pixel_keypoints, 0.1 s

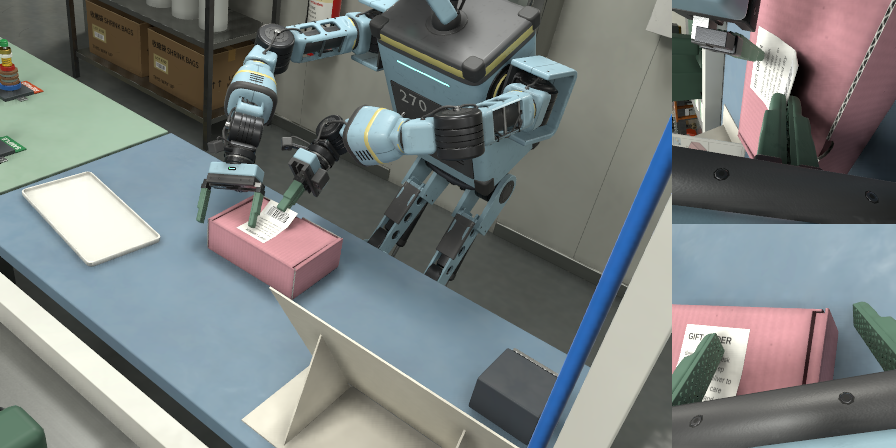R -234 -10 1486, -16 95 -26, -95 -9 29, 110. L -113 -37 1515, -54 79 -31, 22 48 85, 0. Base. Camera 933, 12 -82 -56

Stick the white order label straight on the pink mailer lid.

R402416501418499503363491502 L478411500450478504445467496 B500500500
